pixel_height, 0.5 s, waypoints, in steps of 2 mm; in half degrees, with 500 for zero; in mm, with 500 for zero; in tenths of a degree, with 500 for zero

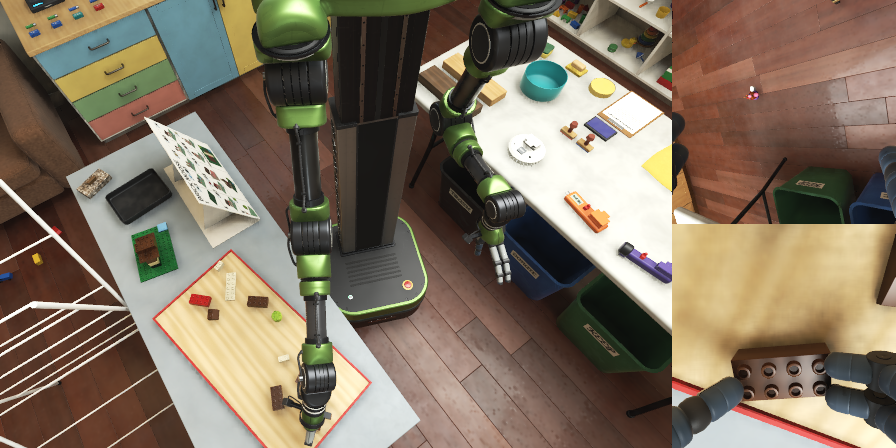R -99 1297 89, -1 100 -2, 23 2 97, 48, tips 0 -33 129, 12 32 130, -12 32 131. L 407 1155 481, 14 84 -53, -21 55 81, 126, tips 0 75 145, 12 -74 147, -12 -73 147. Base. Camera 2107, -3 88 47, 100 3 0

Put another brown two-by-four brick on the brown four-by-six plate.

R316416405500500500480t500503500i500497500m500497500 L489263476 B500500500
